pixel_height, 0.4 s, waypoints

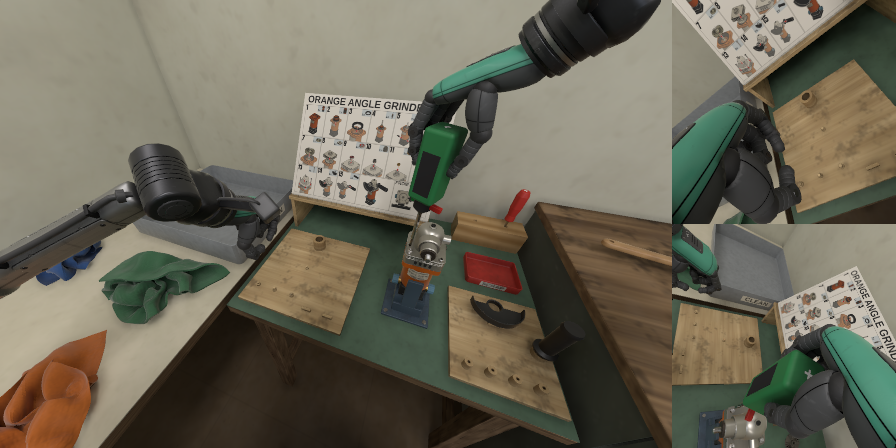R 141 136 300, -6 100 -1, -64 -3 77, 36, tips 15 22 124, 21 73 125, 4 73 125, -12 66 122, -27 69 109. L -136 314 308, 0 100 1, -27 1 -96, 7, tips 18 -31 106, 18 -63 108, 6 -44 74, -10 -40 66, -21 -39 59. Base. Head 0 31. Camera 517, 0 64 77, 100 0 0

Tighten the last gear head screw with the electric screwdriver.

R436159382499500500485t503534488i499478493m500486495r501499500l500500500 L264246203500500500501i500501500m500500500r500500500l500500499 B500500500
